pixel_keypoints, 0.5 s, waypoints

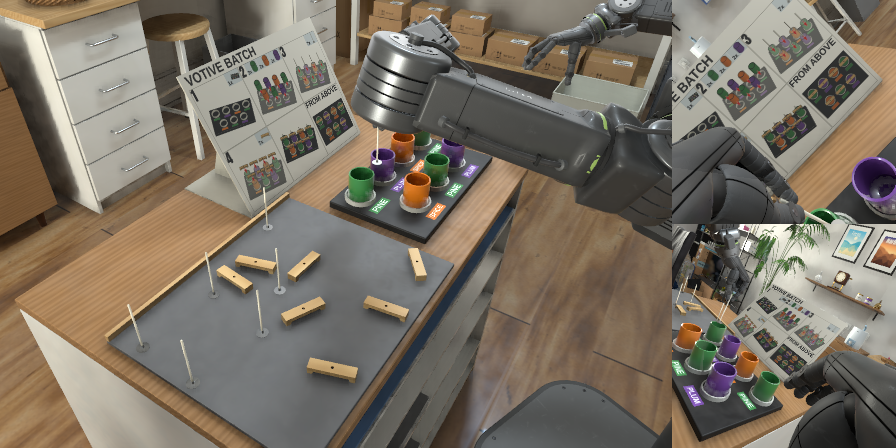R 477 -337 1198, -34 88 33, -94 -30 -18, 81, tips 13 -10 103, 18 89 104, 3 90 105, -11 90 102, -24 88 86. L 82 -191 1018, -1 79 61, 79 38 -48, 0, tips 13 -34 105, 13 -47 106, 5 -36 61, -8 -34 54, -18 -33 49. Base. Camera 662, 1 -79 -62

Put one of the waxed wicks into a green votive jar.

R737194500i500500500 L587207650585291641577287641t500498500i500502499m500500501r500500501l500500500 B500500500
